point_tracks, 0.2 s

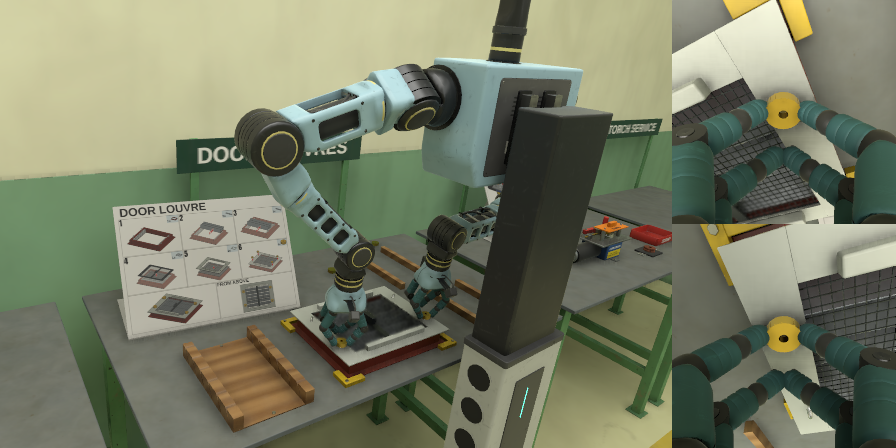R 215 209 1272, -16 85 50, -93 4 -36, 18, tips 18 -17 130, 19 17 130, -19 6 127, -19 -6 127. L 9 244 1133, -12 88 46, -98 -3 -20, 18, tips 18 16 130, 19 -18 131, -19 -6 126, -19 6 127. Base. Camera 685, 9 -93 -35
0: (434.4, 268.3, 1.212)
1: (428.5, 306.7, 1.279)
2: (415.3, 308.2, 1.265)
3: (0.018, -0.017, 0.130)
4: (0.019, 0.017, 0.130)
5: (-0.019, 0.006, 0.127)
6: (-0.019, -0.006, 0.127)
10: (346.1, 289.3, 1.078)
11: (330.7, 334.2, 1.129)
12: (347.4, 333.9, 1.136)
13: (0.018, 0.016, 0.130)
14: (0.019, -0.018, 0.131)
15: (-0.019, -0.006, 0.126)
16: (-0.019, 0.006, 0.127)
base: (0.000, 0.000, 0.000)

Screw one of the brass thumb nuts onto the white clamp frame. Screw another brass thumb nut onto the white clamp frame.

0: (433.1, 265.8, 1.224)
1: (430.7, 308.8, 1.272)
2: (421.4, 306.9, 1.277)
3: (0.018, -0.006, 0.126)
4: (0.019, -0.002, 0.123)
5: (-0.019, -0.002, 0.124)
6: (-0.019, 0.000, 0.124)
10: (346.9, 288.0, 1.082)
11: (339.1, 333.1, 1.136)
12: (348.5, 336.0, 1.128)
13: (0.018, 0.005, 0.126)
14: (0.019, 0.004, 0.122)
15: (-0.019, 0.001, 0.123)
16: (-0.019, -0.001, 0.123)
